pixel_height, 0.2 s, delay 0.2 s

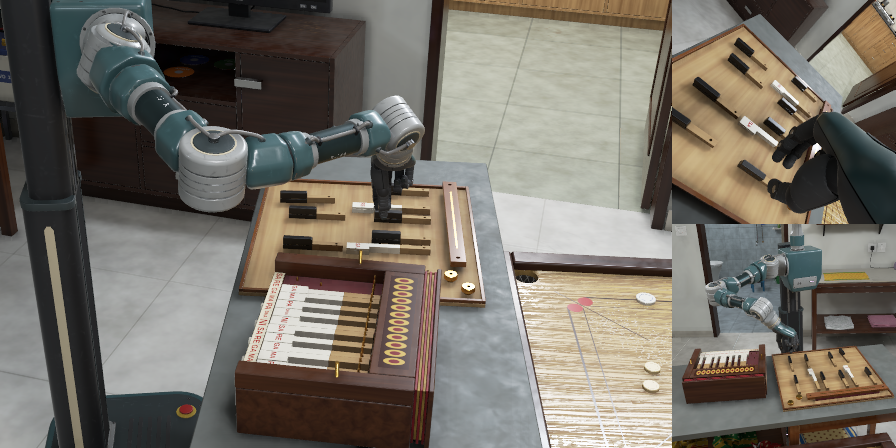R 103 789 1476, 4 100 -4, 1 4 100, 18, tips 15 30 125, 23 63 126, 6 63 125, -10 41 66, -21 39 60. Base. Camera 960, 1 49 87, 100 -2 0

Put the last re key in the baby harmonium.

R393193148501499501499t500501499i500500500m499500500r500500500l500501500 B500500500
